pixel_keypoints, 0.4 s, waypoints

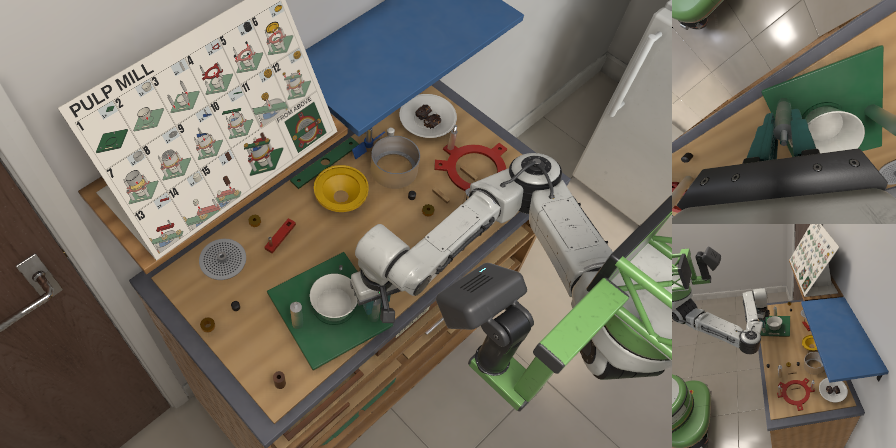R 80 165 1389, 0 53 85, -94 29 -18, 23. Base. Camera 1359, 0 -53 -85

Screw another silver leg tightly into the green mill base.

R541578500542620496533615505
